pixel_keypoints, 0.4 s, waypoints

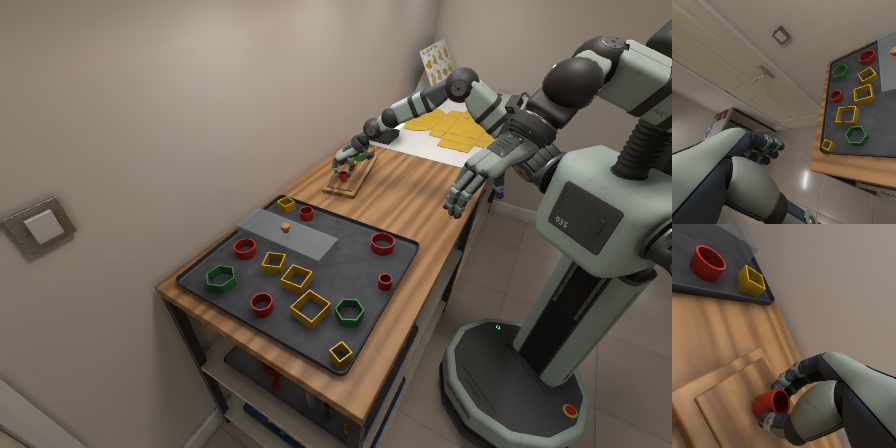R 28 -181 1241, 1 76 65, -99 -9 12, 20, tips 12 22 104, 20 55 105, 5 55 105, -8 36 47. L 230 -40 563, 1 78 63, 94 -22 27, 81, tips 13 10 103, 18 -89 104, 3 -89 105, -11 -90 102. Base. Camera 1547, 0 -78 -63

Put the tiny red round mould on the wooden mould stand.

R507382503510427504503426502t501512497i499495499m500495498r500499500 L658359499662453500612472499 B500500500
